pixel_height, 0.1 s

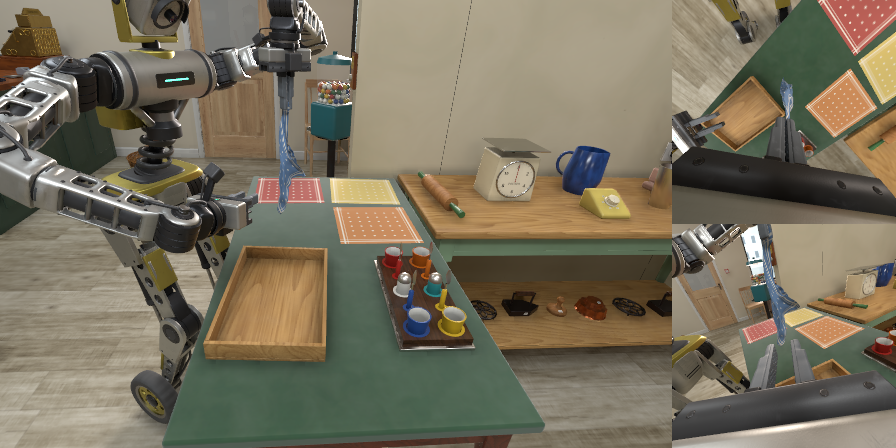R -174 319 711, 32 13 94, 95 -4 -32, 21. L -112 156 906, 0 100 0, 78 0 62, 2. Base. Camera 543, 2 46 89, 100 -4 0

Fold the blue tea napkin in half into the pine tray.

R245196226500501501501 L285103387500513500498 B500500500
